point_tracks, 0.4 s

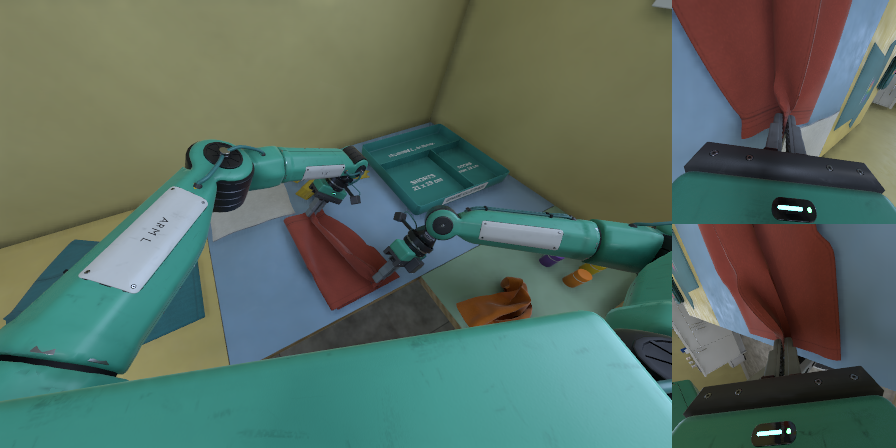R 113 140 589, -60 70 39, 65 15 74, 3. L -81 -36 732, -61 68 40, -65 -15 -74, 6. Base. Head -8 52. Camera 586, 0 -61 -79
0: (411.8, 246.5, 0.542)
1: (375.9, 276.5, 0.580)
2: (380.4, 276.3, 0.598)
10: (332.4, 184.2, 0.684)
11: (307.1, 211.1, 0.722)
12: (313.0, 212.6, 0.742)
base: (0.000, 0.000, 0.000)
head: (-0.138, 0.907)

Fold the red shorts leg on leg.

0: (412.0, 247.3, 0.546)
1: (376.3, 277.0, 0.584)
2: (380.5, 276.7, 0.601)
10: (332.8, 184.7, 0.686)
11: (307.3, 211.4, 0.723)
12: (313.5, 212.9, 0.744)
